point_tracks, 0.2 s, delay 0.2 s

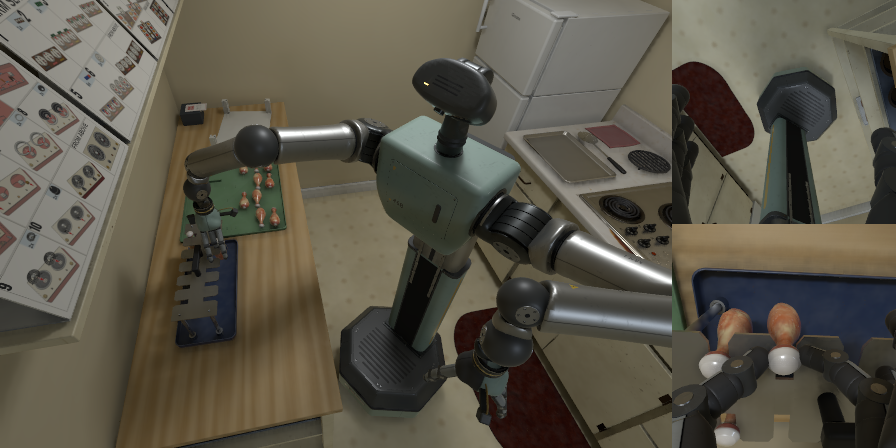R -412 55 1208, -1 69 73, 29 70 -65, 19, tips 0 -19 145, 23 78 145, 0 17 146, -23 78 145. L 271 347 738, -1 68 74, -95 -24 21, 126, tips 0 76 145, 23 -74 147, 0 -74 147, -23 -74 147. Base. Camera 1106, 1 -68 -74
0: (206.1, 214.4, 1.121)
1: (214.8, 234.9, 1.221)
2: (215.6, 243.0, 1.195)
3: (0.000, -0.019, 0.145)
4: (0.023, 0.078, 0.145)
5: (0.000, 0.017, 0.146)
6: (-0.023, 0.078, 0.145)
10: (482.2, 366.6, 0.650)
11: (429.2, 376.2, 0.754)
12: (500.4, 400.2, 0.723)
13: (0.000, 0.076, 0.145)
14: (0.023, -0.074, 0.147)
15: (0.000, -0.074, 0.147)
16: (-0.023, -0.074, 0.147)
base: (0.000, 0.000, 0.000)

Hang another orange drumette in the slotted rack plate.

0: (203.8, 215.2, 1.122)
1: (212.6, 237.1, 1.217)
2: (213.1, 242.1, 1.201)
3: (0.000, -0.012, 0.141)
5: (0.000, 0.006, 0.142)
10: (482.3, 366.7, 0.650)
11: (429.2, 376.3, 0.754)
12: (500.4, 400.2, 0.723)
